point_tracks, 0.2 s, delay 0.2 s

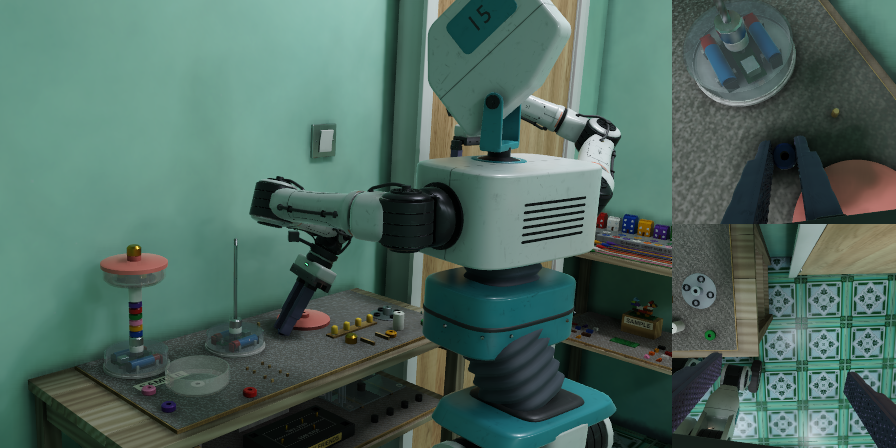R 347 -83 1870, -3 98 21, 81 -10 58, 128. L -121 235 1704, -48 88 -3, -44 -21 87, 23. Base. Camera 621, 3 -98 -21
0: (477.1, 142.2, 1.844)
1: (452.4, 192.2, 1.826)
2: (493.6, 187.9, 1.913)
10: (307.4, 279.8, 1.708)
11: (278.7, 323.0, 1.722)
12: (285.8, 329.1, 1.685)
base: (0.000, 0.000, 0.000)

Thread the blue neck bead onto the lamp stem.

10: (306.1, 268.4, 1.697)
11: (278.9, 313.3, 1.704)
12: (282.1, 316.1, 1.686)
